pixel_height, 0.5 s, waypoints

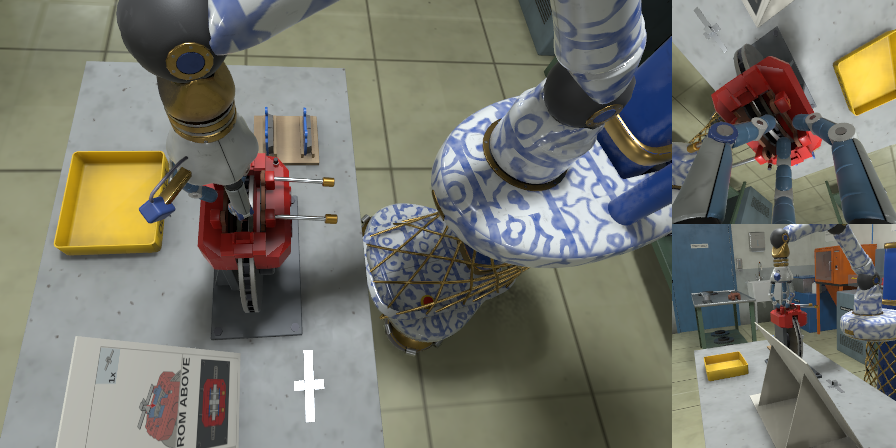R -89 466 242, 0 100 1, -56 0 83, 24, tips 0 -20 147, 18 10 147, -18 10 147. Base. Camera 754, 10 91 40, 99 -11 0

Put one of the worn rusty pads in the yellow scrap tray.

R228197274500500501501t500499500i500500500m500500500 B500500500
